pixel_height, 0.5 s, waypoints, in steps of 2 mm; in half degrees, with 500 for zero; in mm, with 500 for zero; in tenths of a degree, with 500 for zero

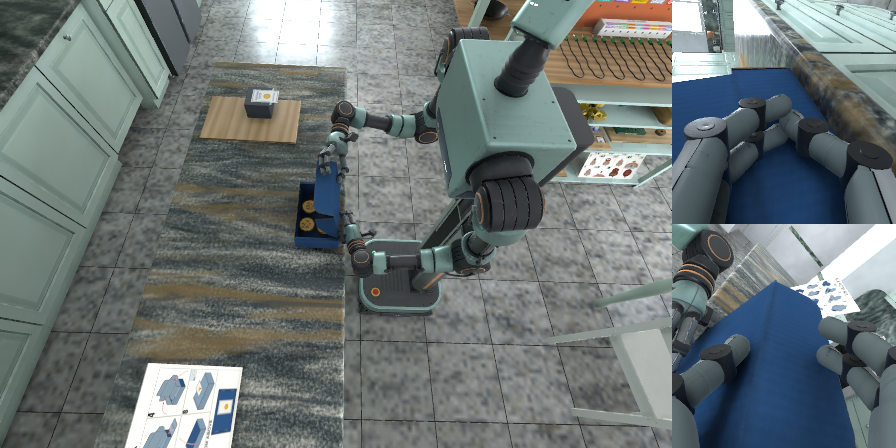R 16 793 577, -13 15 -98, -65 -76 -2, 48, tips 0 -34 146, 12 32 147, -12 32 147. L 65 979 530, -21 33 92, 7 94 -32, 0, tips 0 6 144, 12 -3 146, -12 -3 146. Base. Camera 1910, 3 89 45, 100 -3 0

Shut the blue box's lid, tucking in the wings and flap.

R322176552499500466501t500500500i500500500m500500500 L344214466t500499500i500500499m500501500 B500500500
